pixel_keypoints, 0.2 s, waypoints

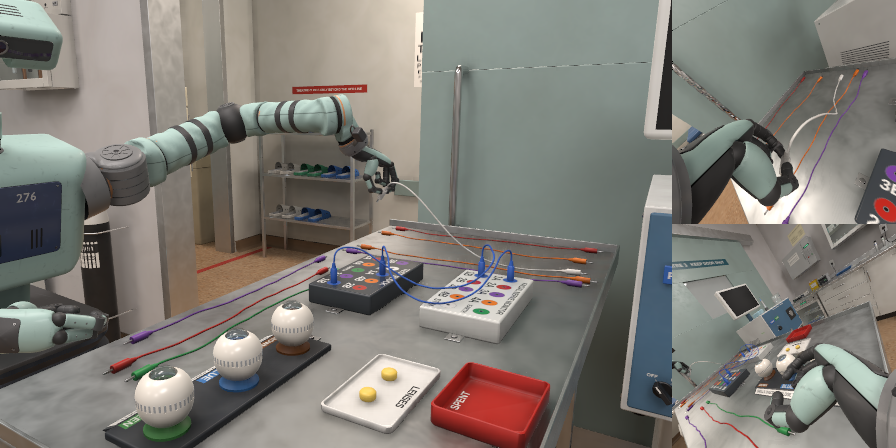R -278 102 592, 34 1 94, 93 12 -34, 10, tips 15 23 91, 15 55 91, 5 37 62. L 102 -62 1130, 12 99 5, -81 13 -57, 1, tips 14 -31 90, 15 -50 91, 6 -38 53. Base. Camera 1194, 0 -98 -21

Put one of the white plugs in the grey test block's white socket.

R154663500243628501266636499t500500500i500500500m500500499 L539376483547459470552458466t504484490i503516489m500500500 B500500500
